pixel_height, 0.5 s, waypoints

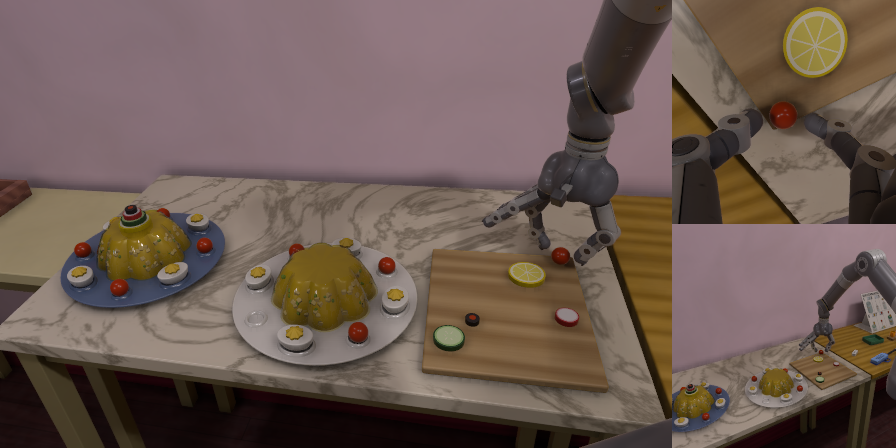R 353 540 750, -3 100 2, -73 -3 68, 42, tips 0 -34 176, 30 125 157, 0 31 178, -30 124 158. Base. Camera 592, -4 53 85, 100 7 0

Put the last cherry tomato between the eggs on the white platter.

R561250040501500500501t500500500i500500500m500500500r500501500 B500500500
